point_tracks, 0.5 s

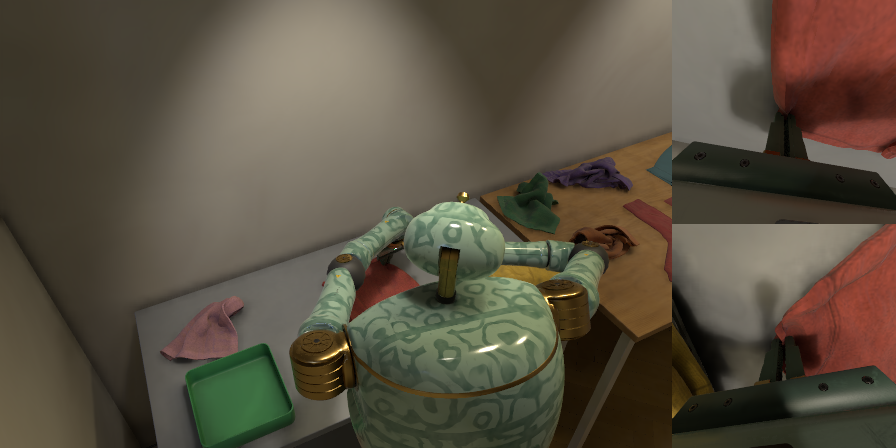R 356 240 1453, 10 81 58, -87 36 -35, 7. L 153 113 1619, -10 56 82, -87 36 -34, 4. Base. Camera 1152, -6 -76 -64
0: (464.0, 276.6, 1.383)
1: (465.9, 306.6, 1.457)
2: (458.5, 310.6, 1.448)
10: (391.3, 238.7, 1.520)
11: (381.0, 260.6, 1.615)
12: (387.2, 257.7, 1.623)
base: (0.000, 0.000, 0.000)

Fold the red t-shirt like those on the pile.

0: (464.8, 274.5, 1.378)
1: (465.6, 305.4, 1.451)
2: (459.6, 308.5, 1.444)
10: (391.3, 236.9, 1.517)
11: (381.3, 258.9, 1.612)
12: (386.9, 256.3, 1.619)
